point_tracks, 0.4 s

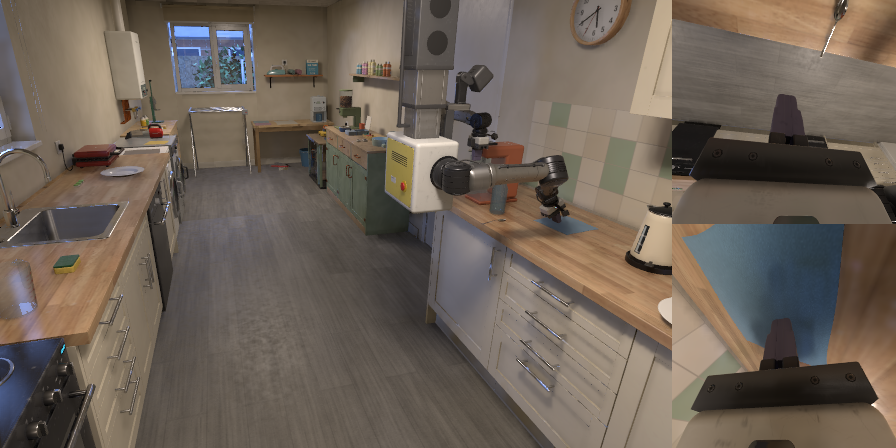R 1026 -22 1970, 50 73 47, -80 59 -7, 0. L 666 -314 2010, 0 93 36, 27 35 -90, 0. Base. Camera 723, 0 -93 -36
0: (548.8, 198.7, 1.914)
1: (557.1, 217.0, 1.971)
2: (553.8, 219.5, 1.970)
10: (478.4, 131.3, 1.967)
11: (476.5, 157.3, 2.001)
12: (474.1, 156.4, 2.019)
base: (0.000, 0.000, 0.000)

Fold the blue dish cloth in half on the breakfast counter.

0: (548.2, 202.0, 1.919)
1: (556.6, 220.0, 1.976)
2: (553.3, 222.6, 1.975)
